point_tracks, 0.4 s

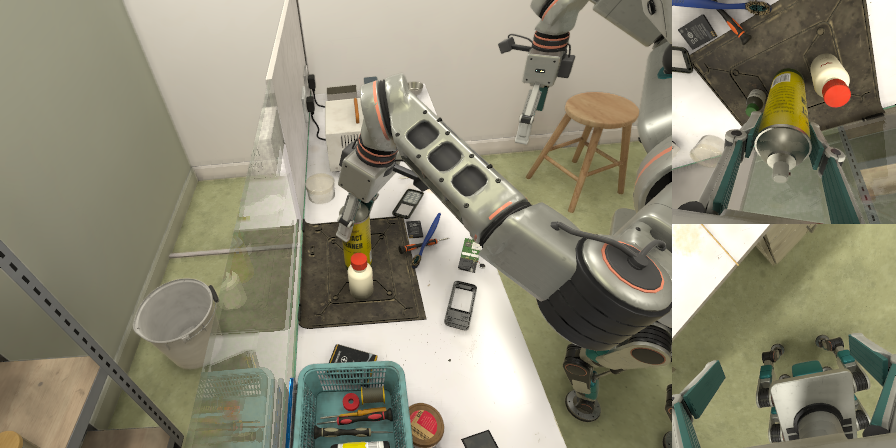R 442 -225 948, 10 72 69, 51 -63 59, 144. L 35 -5 786, -15 59 79, -58 60 -55, 55. Camera 669, -10 -72 -69
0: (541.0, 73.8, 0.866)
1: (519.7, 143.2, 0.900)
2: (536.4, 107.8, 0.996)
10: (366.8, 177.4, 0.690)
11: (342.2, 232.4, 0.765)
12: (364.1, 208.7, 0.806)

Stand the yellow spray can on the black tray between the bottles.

0: (540.9, 73.7, 0.866)
1: (519.8, 143.2, 0.900)
2: (536.4, 107.8, 0.996)
10: (367.4, 178.0, 0.691)
11: (339.2, 236.8, 0.759)
12: (367.9, 205.7, 0.813)
